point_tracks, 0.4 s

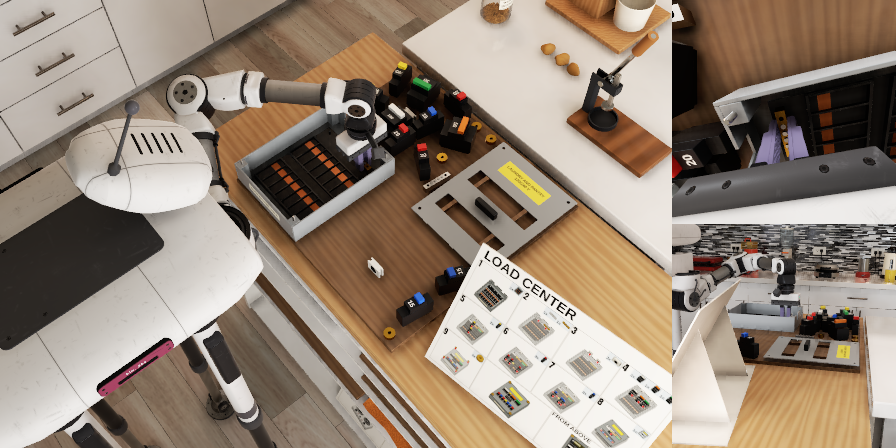R 64 -143 1796, 7 54 84, -79 55 -28, 11. Base. Camera 1476, -6 -54 -84
0: (360.2, 129.0, 1.695)
1: (367.5, 158.3, 1.800)
2: (357.1, 165.4, 1.791)
base: (0.000, 0.000, 0.000)

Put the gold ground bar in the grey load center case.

0: (360.3, 129.6, 1.695)
1: (369.6, 157.3, 1.802)
2: (355.1, 167.0, 1.790)
